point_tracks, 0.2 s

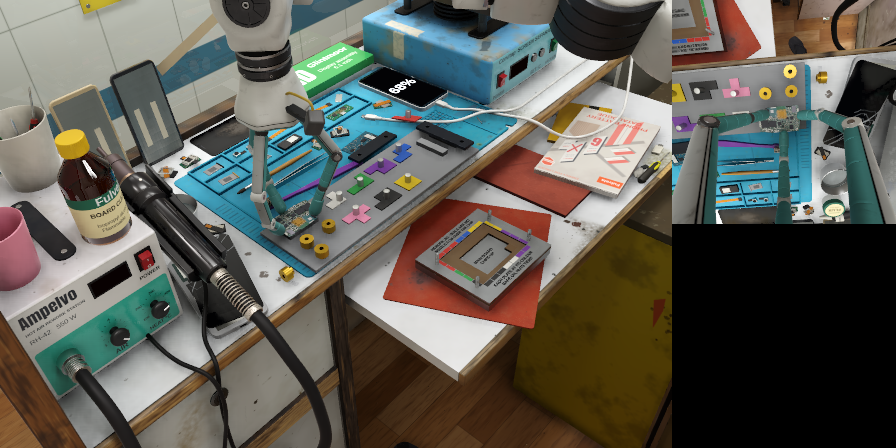R -62 -16 835, 7 75 65, -98 16 -8, 40, tips 0 -32 200, 26 15 200, -15 8 200. Base. Camera 1339, -8 -75 -65
0: (275.2, 132.5, 0.757)
1: (310.3, 206.9, 0.838)
2: (264.7, 214.4, 0.833)
3: (0.000, -0.032, 0.200)
4: (0.026, 0.015, 0.200)
5: (-0.015, 0.008, 0.200)
base: (0.000, 0.000, 0.000)

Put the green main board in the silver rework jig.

0: (275.5, 133.4, 0.757)
1: (309.3, 207.8, 0.838)
2: (266.2, 214.8, 0.834)
3: (0.000, -0.033, 0.200)
5: (-0.010, 0.005, 0.200)
